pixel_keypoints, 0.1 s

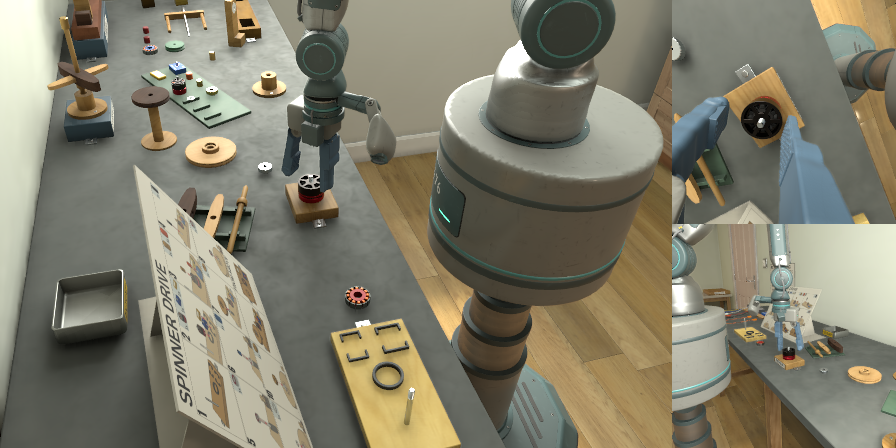R -22 -76 1096, -1 77 63, 86 32 -39, 62. Base. Camera 704, 2 -77 -64

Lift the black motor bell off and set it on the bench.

R486358510467434509505454509 B500500500
